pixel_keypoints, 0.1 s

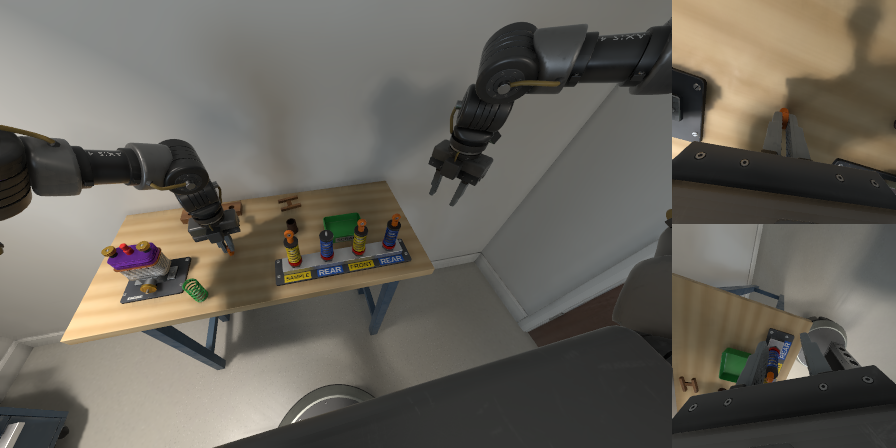R 267 -72 580, 0 66 75, 69 54 -48, 45. L -311 67 675, 0 66 75, 94 -24 22, 7. Base. Camera 584, 0 -66 -75

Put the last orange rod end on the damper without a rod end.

R626391500 L375486481395528482388531485
